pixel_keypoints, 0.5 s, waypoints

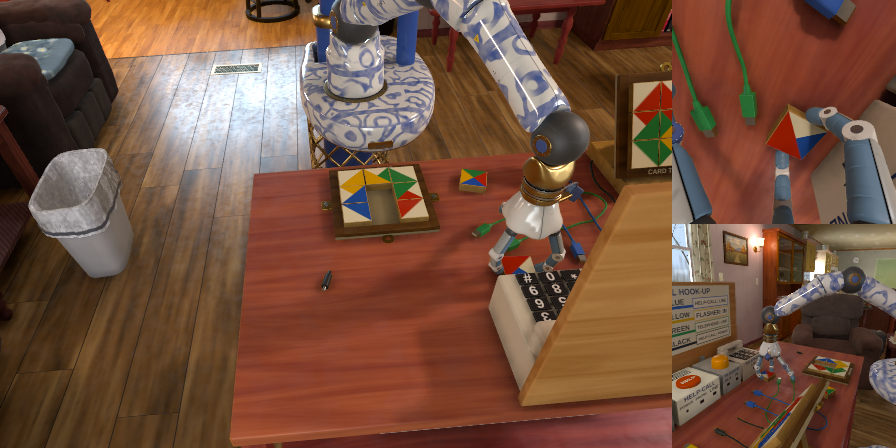R 320 62 817, 3 72 69, -3 69 -72, 108, tips 0 -112 126, 34 17 148, -33 16 148. Base. Camera 1426, -4 -72 -69

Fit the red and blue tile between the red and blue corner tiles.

R700455473674500471691572482t500501500i492498499m508500499 B500500500
